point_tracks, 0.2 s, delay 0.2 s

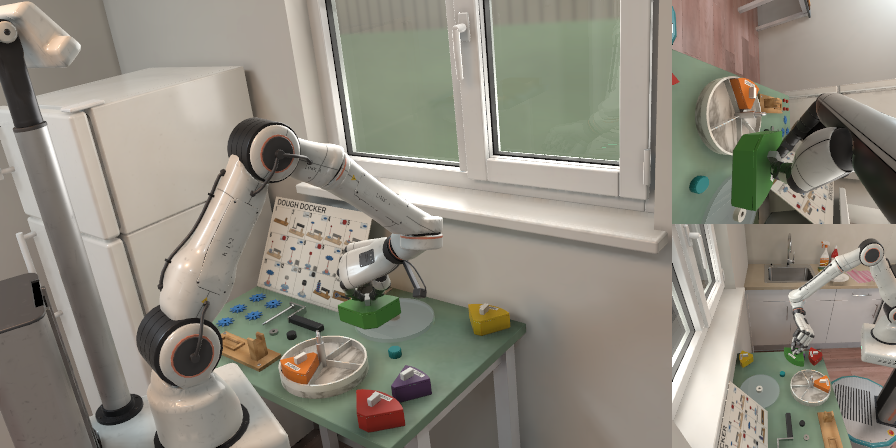R 72 170 1619, 11 48 87, -99 9 7, 0, tips 21 50 176, 23 78 178, 9 63 89, -14 60 80, -31 59 72. Base. Camera 957, -15 -92 -36
0: (361.4, 273.6, 1.515)
1: (369.2, 294.0, 1.619)
2: (360.8, 294.7, 1.620)
3: (0.021, 0.050, 0.176)
4: (0.023, 0.078, 0.178)
5: (0.009, 0.063, 0.089)
6: (-0.014, 0.060, 0.080)
7: (-0.031, 0.059, 0.072)
base: (0.000, 0.000, 0.000)

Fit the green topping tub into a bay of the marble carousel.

0: (345.9, 271.3, 1.536)
1: (344.3, 293.3, 1.640)
2: (336.4, 294.9, 1.636)
3: (0.022, 0.066, 0.171)
4: (0.026, 0.063, 0.173)
